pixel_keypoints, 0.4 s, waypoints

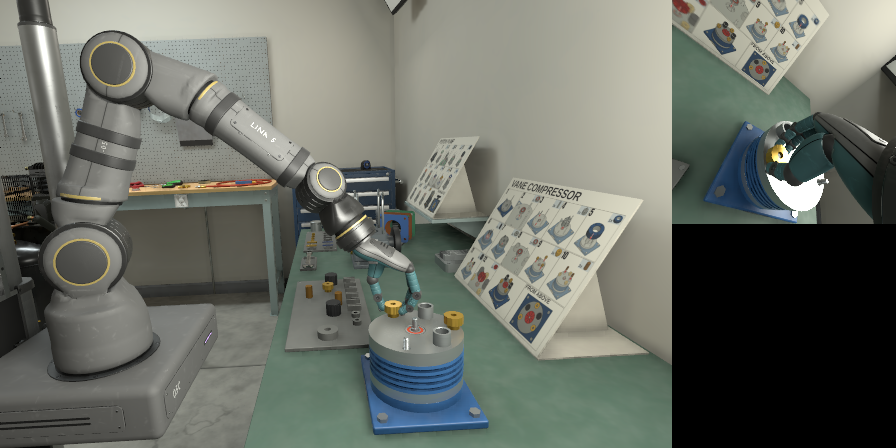R 89 128 617, 4 98 22, 96 2 -27, 19, tips 13 23 104, 19 56 105, 5 55 105. Base. Camera 368, -4 -98 -20

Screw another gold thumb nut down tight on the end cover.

R555510503551616508561624491t502532485i499484494m500484492 B500500500
